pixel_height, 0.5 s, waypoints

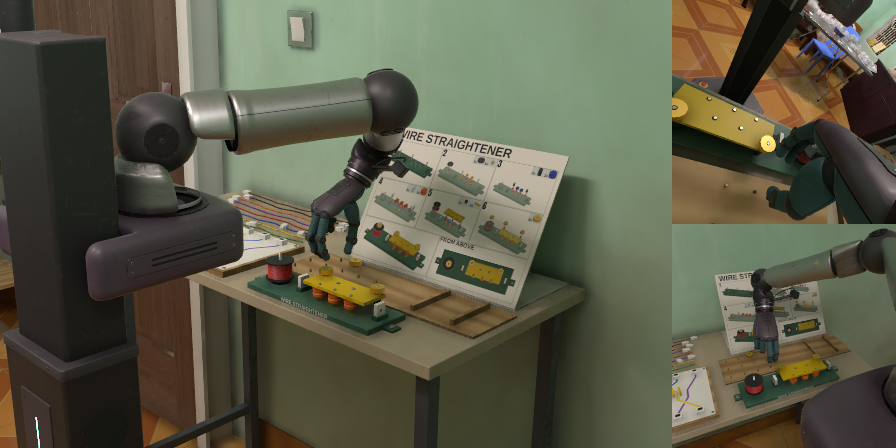R 1 559 1619, 0 100 1, -86 1 -51, 37, tips 15 21 124, 24 73 125, 6 73 125, -10 40 66, -21 39 60. Base. Camera 632, 0 30 95, 100 0 0

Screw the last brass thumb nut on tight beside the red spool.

R342244069499357500499t500500500i500500500m500500500r500500500l500500500 B500500500
